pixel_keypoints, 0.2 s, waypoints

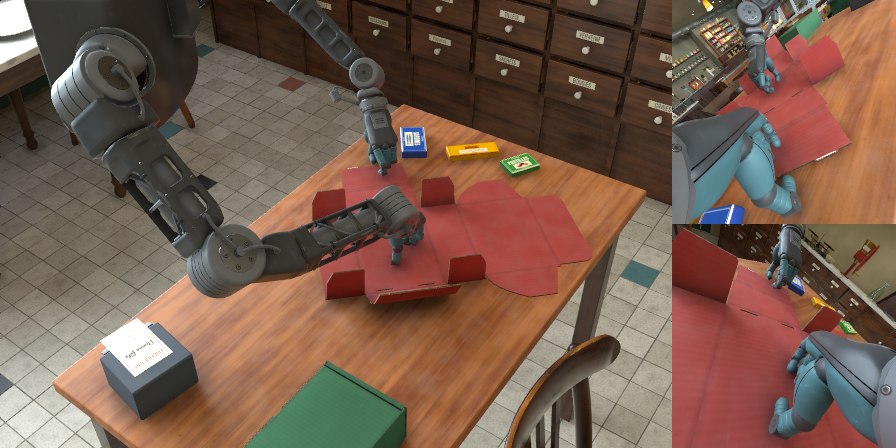R 136 58 1648, 6 76 65, 34 -62 70, 24, tips 15 19 106, 17 73 106, 6 44 73, -10 40 65. L 98 -125 1861, 7 84 54, -25 -51 82, 28, tips 16 -17 107, 16 -77 107, 6 -44 74, -10 -40 66. Base. Camera 1914, -5 -76 -65

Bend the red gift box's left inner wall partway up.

R561481507557559507564535509t501499501i499503502m500500500r500500500 L538356498538416500544433497t499500500i500501501m500500500r500500500 B500500500
